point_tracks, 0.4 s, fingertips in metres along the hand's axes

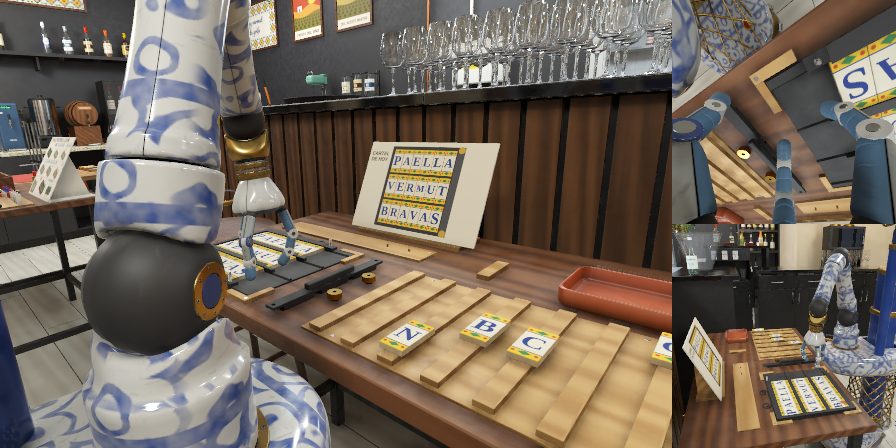R -122 66 751, 15 98 16, 26 -19 95, 84, tips 0 -73 147, 47 27 147, -20 11 147. Base. Camera 291, -4 -97 -25
0: (256.0, 193.7, 0.732)
1: (255.1, 267.7, 0.702)
2: (279.1, 251.8, 0.800)
3 thumb: (0.000, -0.073, 0.147)
4 index: (0.047, 0.027, 0.147)
5 middle: (-0.020, 0.011, 0.147)
base: (0.000, 0.000, 0.000)

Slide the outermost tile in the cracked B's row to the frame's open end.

0: (256.2, 193.8, 0.732)
1: (247.9, 272.6, 0.676)
2: (284.5, 248.3, 0.826)
3 thumb: (0.000, -0.079, 0.148)
4 index: (0.071, 0.041, 0.147)
5 middle: (-0.067, 0.039, 0.149)
